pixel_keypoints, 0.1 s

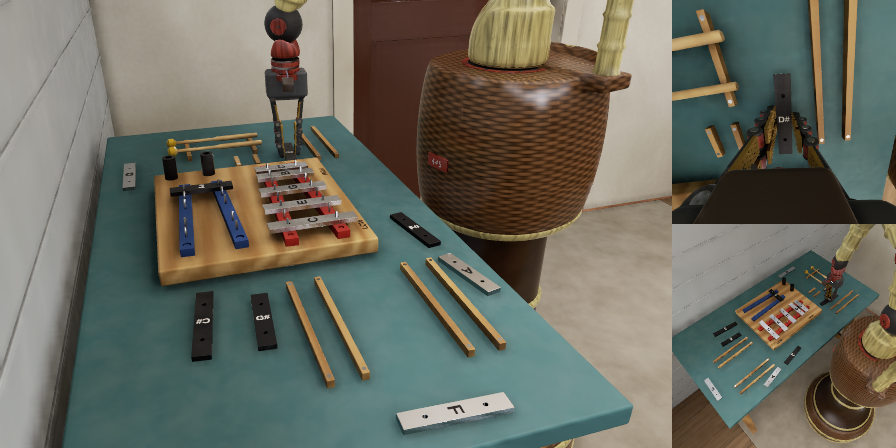R -112 -185 1383, 1 89 45, 98 -9 15, 24. Base. Camera 488, -1 -89 -46

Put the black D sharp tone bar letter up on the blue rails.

R450304498445380499459378498 B500500500
